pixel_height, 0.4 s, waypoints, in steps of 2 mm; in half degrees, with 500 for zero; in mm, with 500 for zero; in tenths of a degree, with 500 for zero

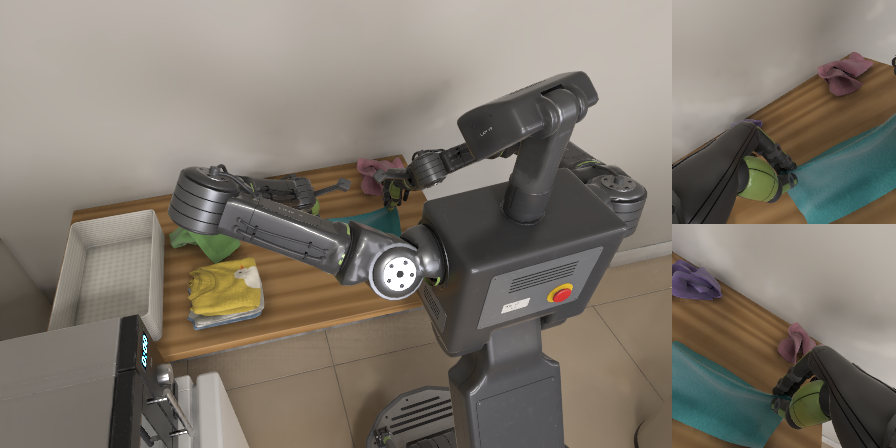R 108 852 926, -16 99 0, -23 -4 97, 2, tips 16 36 124, 21 51 126, 4 54 124, -12 47 122, -27 50 109. L -83 856 879, 14 99 7, 22 4 -97, 1, tips 16 -36 125, 23 -51 126, 4 -53 125, -13 -47 121, -28 -49 109. Base. Camera 1863, -2 71 71, 100 3 0

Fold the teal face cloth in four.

R384190516500505500498t501522492i499487494m500498499r500500500l500501500 L309207515501498501499t501477491i497515494m500504498l500499500 B500500500
